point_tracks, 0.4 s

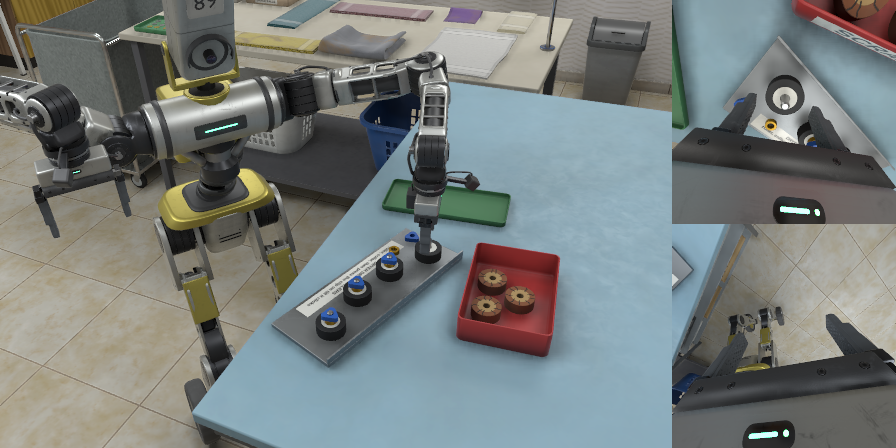R -423 -9 1087, 5 81 59, -89 30 -34, 110. L 195 26 1342, 5 81 59, -23 58 -78, 74. Base. Camera 891, -5 -81 -59
0: (69.7, 157.4, 1.016)
1: (127.9, 206.9, 1.109)
2: (50.8, 229.2, 1.064)
10: (428.6, 188.2, 1.272)
11: (423.6, 248.9, 1.306)
12: (428.7, 222.6, 1.379)
base: (0.000, 0.000, 0.000)

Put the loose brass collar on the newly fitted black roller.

0: (69.6, 157.3, 1.016)
1: (127.8, 206.8, 1.109)
2: (50.7, 229.1, 1.064)
10: (400.7, 180.7, 1.286)
11: (397.5, 236.1, 1.334)
12: (402.0, 219.8, 1.380)
